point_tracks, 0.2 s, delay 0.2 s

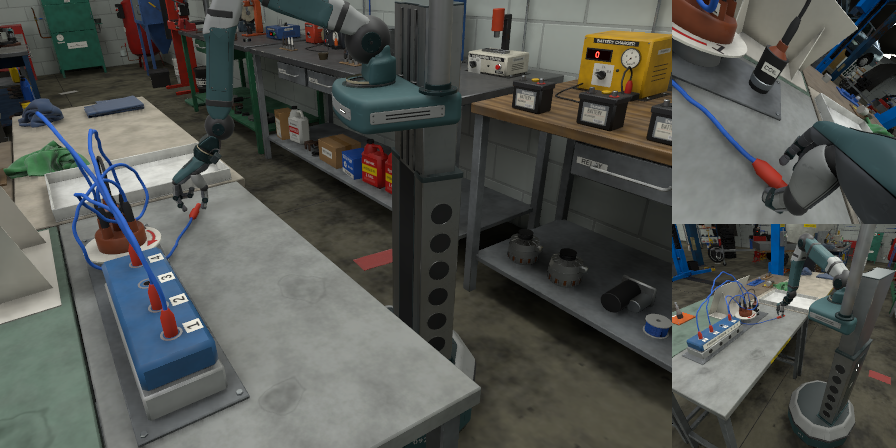R -393 -50 1395, 11 91 41, -99 12 1, 23, tips 16 20 124, 16 72 125, 6 44 74. Base. Camera 1414, -5 -89 -45
0: (182.1, 163.3, 1.345)
1: (200.2, 203.9, 1.394)
2: (184.7, 205.8, 1.395)
3: (0.016, 0.020, 0.124)
4: (0.016, 0.072, 0.125)
5: (0.006, 0.044, 0.074)
base: (0.000, 0.000, 0.000)

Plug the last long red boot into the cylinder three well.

0: (182.3, 169.8, 1.345)
1: (199.0, 210.3, 1.394)
2: (186.3, 211.8, 1.394)
3: (0.015, 0.026, 0.124)
4: (0.015, 0.066, 0.125)
